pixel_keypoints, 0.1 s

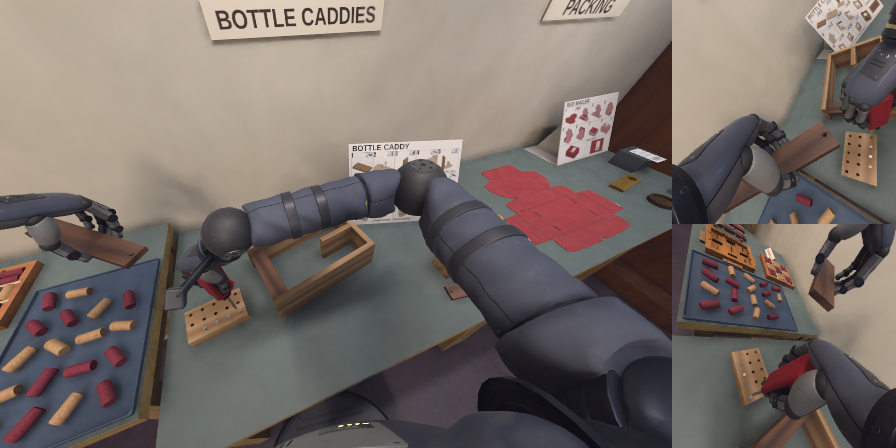R -264 130 482, -2 68 73, -95 -23 19, 36, tips 16 22 124, 21 74 125, 4 72 125, -12 69 122, -27 68 109. L -439 36 416, 1 68 73, -29 70 -65, 40, tips 15 -19 124, 21 -74 125, 4 -74 126, -13 -74 122, -28 -69 109. Base. Head -12 47. Camera 653, 0 -68 -73

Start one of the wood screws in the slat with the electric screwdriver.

R352541506385593508369585502t501535487i499478494m501489496r501493498l500500500 L201452498252542511275514487t500481496i500510498m500507498r500503500l500500500 B500500500
